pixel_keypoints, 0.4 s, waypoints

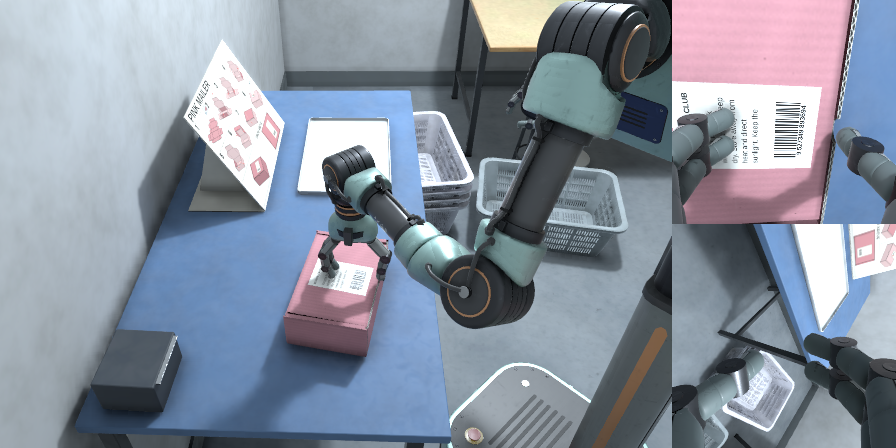R 436 -260 1349, -66 27 70, -59 -77 -26, 30, tips 0 -24 146, 12 23 147, -12 23 147. L 39 90 1092, 7 77 64, 97 10 -23, 77, tips 0 48 146, 12 -44 147, -12 -46 146. Base. Camera 877, -2 -76 -65

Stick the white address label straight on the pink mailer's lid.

Rt500500499i500500500m500500500 L505489499531565501481554499t500500499i500498500m500499500 B500500500
